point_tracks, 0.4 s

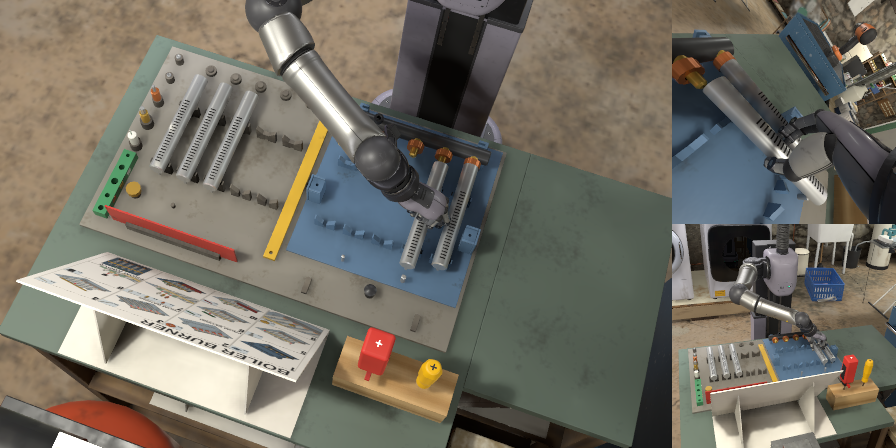R 156 -14 1401, -2 39 92, 94 32 -11, 22, tips 13 21 104, 20 55 105, 5 55 105, -8 36 47. Base. Camera 1344, 3 -39 -92
0: (433.0, 185.3, 1.291)
1: (412.4, 211.2, 1.403)
2: (435.1, 218.7, 1.399)
3: (0.013, 0.021, 0.104)
4: (0.020, 0.055, 0.105)
5: (0.005, 0.055, 0.105)
6: (-0.008, 0.036, 0.047)
base: (0.000, 0.000, 0.000)

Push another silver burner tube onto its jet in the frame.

0: (433.0, 185.1, 1.290)
1: (416.4, 212.4, 1.402)
2: (431.0, 217.2, 1.399)
3: (0.015, 0.043, 0.097)
4: (0.019, 0.044, 0.102)
5: (0.004, 0.045, 0.101)
